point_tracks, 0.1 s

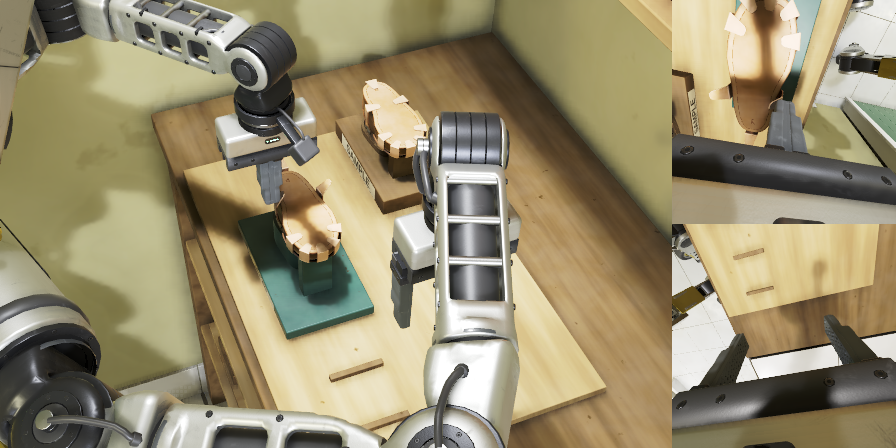R 113 77 977, 0 68 73, 93 -27 24, 90. L -82 -40 1206, 0 69 73, -93 26 -25, 0. Base. Camera 1004, 0 -68 -73
0: (457.2, 217.7, 0.889)
1: (397.0, 314.2, 0.964)
2: (494.6, 283.4, 0.990)
10: (264.5, 117.5, 1.119)
11: (261.9, 192.9, 1.203)
12: (277.1, 188.9, 1.208)
base: (0.000, 0.000, 0.000)

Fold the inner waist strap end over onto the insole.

0: (474.3, 226.0, 0.875)
1: (412.1, 323.9, 0.949)
2: (510.6, 292.4, 0.976)
10: (273.6, 123.4, 1.129)
11: (270.5, 197.7, 1.214)
12: (285.5, 193.7, 1.219)
